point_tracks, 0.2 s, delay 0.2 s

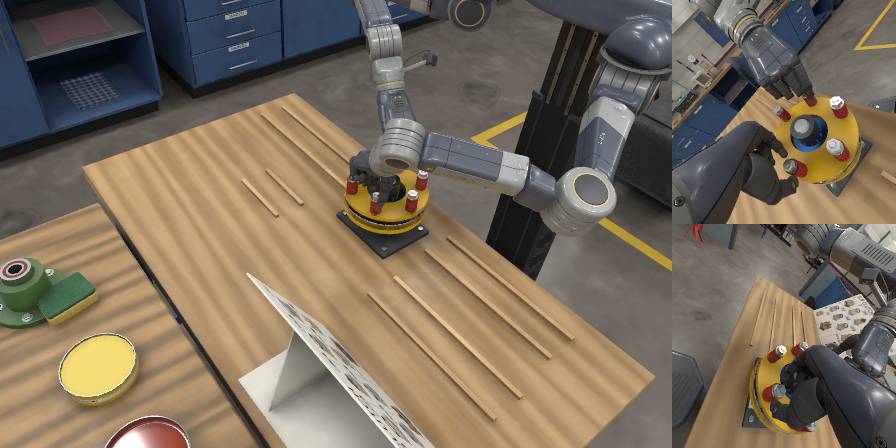R 143 -159 1231, -3 71 70, 31 67 -67, 17, tips 15 24 124, 15 70 125, 6 43 73, -10 40 66, -21 39 60. L 82 -61 1128, -4 72 70, 28 68 -68, 17, tips 16 -24 124, 16 -69 125, 6 -43 73, -10 -40 64, -21 -39 59. Base. Camera 896, 4 -72 -70
0: (405.9, 104.9, 1.147)
1: (396.0, 146.6, 1.244)
2: (402.5, 156.4, 1.219)
3: (0.015, 0.024, 0.124)
4: (0.015, 0.070, 0.125)
5: (0.006, 0.043, 0.073)
6: (-0.010, 0.040, 0.066)
7: (-0.021, 0.039, 0.060)
10: (381.2, 145.0, 1.044)
11: (378.2, 198.9, 1.115)
12: (372.3, 187.2, 1.141)
13: (0.016, -0.024, 0.124)
14: (0.016, -0.069, 0.125)
15: (0.006, -0.043, 0.073)
16: (-0.010, -0.040, 0.064)
17: (-0.021, -0.039, 0.059)
base: (0.000, 0.000, 0.000)

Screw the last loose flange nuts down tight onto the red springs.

0: (406.0, 104.9, 1.147)
1: (396.0, 146.6, 1.244)
2: (402.7, 156.4, 1.219)
4: (0.016, 0.069, 0.125)
5: (0.006, 0.044, 0.073)
10: (382.1, 145.0, 1.044)
11: (379.1, 198.8, 1.115)
12: (373.2, 187.1, 1.141)
13: (0.015, -0.024, 0.124)
14: (0.015, -0.070, 0.125)
15: (0.006, -0.044, 0.074)
16: (-0.010, -0.040, 0.066)
17: (-0.021, -0.039, 0.060)
